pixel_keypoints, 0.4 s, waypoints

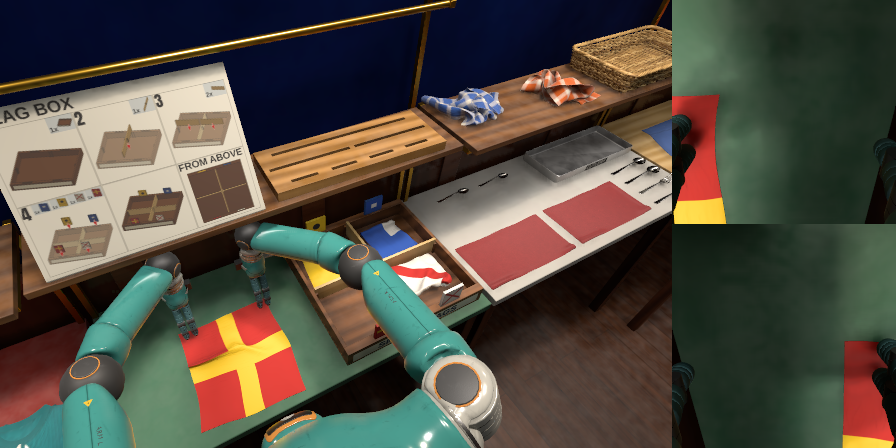R -232 159 1207, -12 57 81, 46 76 -46, 126, tips 0 -75 145, 12 74 146, -12 74 147. L -409 227 1137, -11 56 82, -46 -76 46, 126, tips 0 75 145, 12 -74 147, -12 -74 146. Base. Camera 1795, 2 -70 -71

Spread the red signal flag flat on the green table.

R416548488406543488426609497t500500500i500501499m500500500 L337592487337581488354654497t500501501i500500500m500500500 B500501500
